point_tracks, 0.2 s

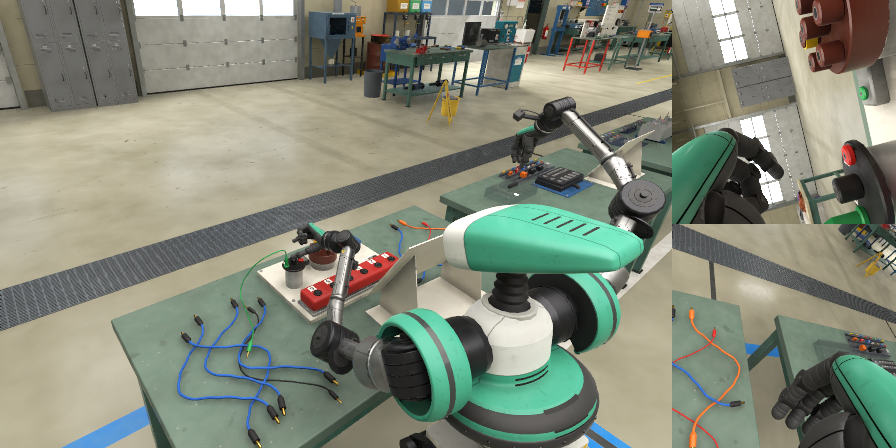R 585 -200 1352, -4 87 49, -6 -49 87, 27, tips 15 26 124, 21 68 126, 4 68 125, -12 69 122, -28 71 109. L -135 79 1395, -90 36 22, 2 56 -83, 47, tips 15 -4 123, 15 -89 124, 6 -44 74, -10 -40 66, -21 -39 59. Base. Camera 917, 4 -88 -48
0: (528.7, 123.1, 1.293)
1: (521.9, 162.9, 1.332)
2: (515.5, 157.6, 1.373)
3: (0.015, 0.026, 0.124)
4: (0.021, 0.068, 0.126)
5: (0.004, 0.068, 0.125)
6: (-0.012, 0.069, 0.122)
7: (-0.028, 0.071, 0.109)
10: (326.8, 233.8, 1.368)
11: (293.3, 253.2, 1.367)
12: (294.5, 240.8, 1.422)
13: (0.015, -0.004, 0.123)
14: (0.015, -0.089, 0.124)
15: (0.006, -0.044, 0.074)
16: (-0.010, -0.040, 0.066)
17: (-0.021, -0.039, 0.059)
base: (0.000, 0.000, 0.000)

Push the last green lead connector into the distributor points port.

0: (528.7, 123.1, 1.293)
1: (521.9, 163.0, 1.331)
2: (515.4, 157.5, 1.373)
6: (-0.012, 0.070, 0.122)
7: (-0.027, 0.071, 0.109)
10: (327.9, 232.7, 1.368)
11: (294.4, 252.0, 1.367)
12: (295.6, 239.7, 1.422)
14: (0.015, -0.089, 0.123)
15: (0.006, -0.044, 0.075)
17: (-0.021, -0.039, 0.060)
